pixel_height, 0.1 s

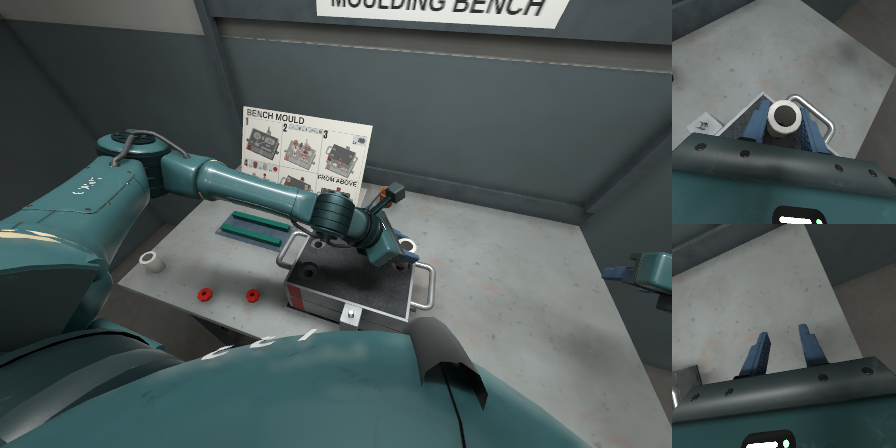R 502 369 203, 27 82 51, 89 -1 -46, 40. L 149 407 297, 74 65 16, 21 1 -98, 38. Base. Camera 582, 0 74 67, 100 0 0

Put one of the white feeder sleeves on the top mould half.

R629279213 L406248174500500500462 B500500500
